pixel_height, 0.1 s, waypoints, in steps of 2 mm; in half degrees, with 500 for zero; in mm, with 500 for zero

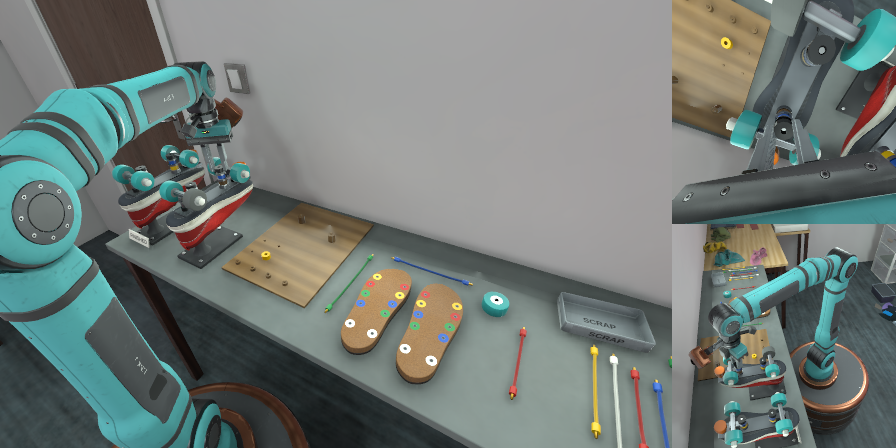R -350 392 843, 0 100 1, -100 0 -9, 24. Camera 1413, -3 59 81, 100 5 0

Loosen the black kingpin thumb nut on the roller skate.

R217165511499408501476
